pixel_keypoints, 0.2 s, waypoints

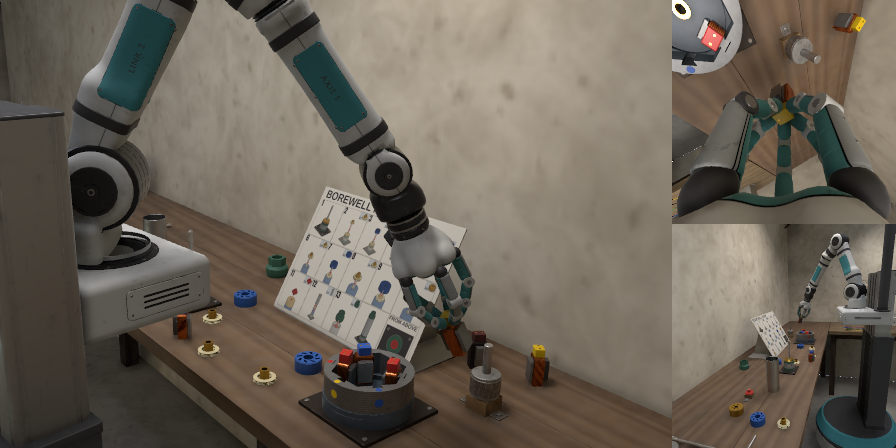R 173 140 1086, 40 87 29, 77 -15 -62, 16, tips 0 -17 146, 17 -5 146, 9 13 145, -9 13 145, -16 -5 146. Base. Camera 638, 2 -96 -28

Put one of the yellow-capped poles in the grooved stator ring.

R565529503586630498598626511t500508496i488503493m497492496r501493497l513503493
